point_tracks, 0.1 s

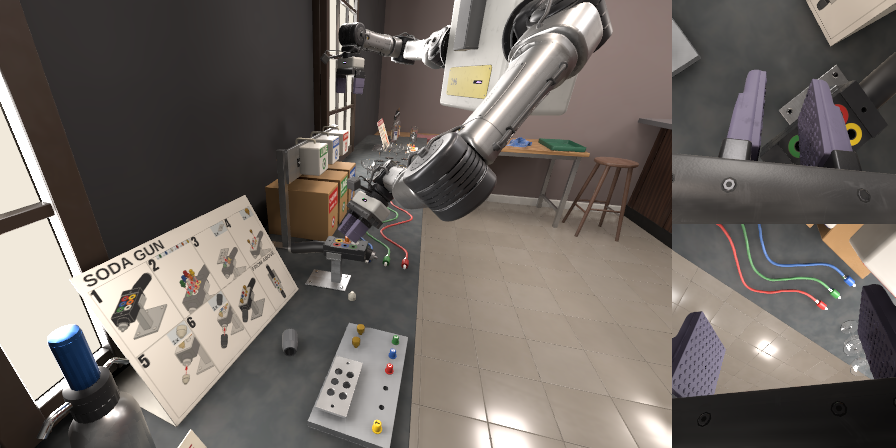R 48 -491 1139, -5 92 39, -57 -35 75, 94. L 34 22 783, -62 78 -1, -48 -38 79, 26. Base. Camera 549, 1 -91 -42
0: (350.3, 51.8, 1.092)
1: (357.8, 89.4, 1.096)
2: (339.1, 88.6, 1.181)
10: (378.0, 194.5, 0.784)
11: (343.8, 228.3, 0.801)
12: (353.2, 235.5, 0.765)
base: (0.000, 0.000, 0.000)

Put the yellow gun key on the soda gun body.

0: (350.4, 51.8, 1.092)
1: (357.8, 89.4, 1.096)
2: (339.1, 88.6, 1.181)
10: (382.7, 205.3, 0.740)
11: (346.4, 240.7, 0.758)
12: (356.4, 249.0, 0.721)
